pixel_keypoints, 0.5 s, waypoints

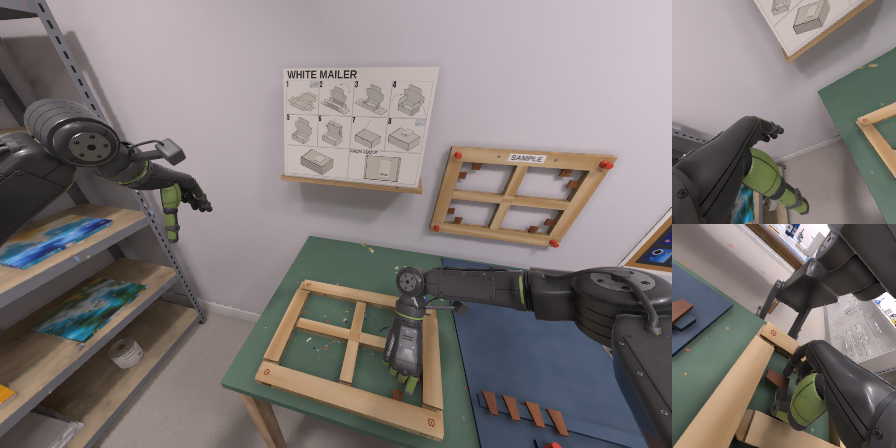R 160 353 519, 0 86 51, -31 48 -82, 9, tips 18 30 107, 18 63 108, 6 45 62, -10 42 56, -22 41 51. L -308 -8 476, 0 84 55, -5 55 -83, 96, tips 15 12 123, 21 -106 124, 4 -106 125, -13 -107 122, -28 -104 102. Base. Camera 589, 0 -84 -54

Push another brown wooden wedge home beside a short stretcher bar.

R580684502571722495570735509t500508496i500492496m500499501r499500500l500500500 L332411505338517500370474502 B500500500
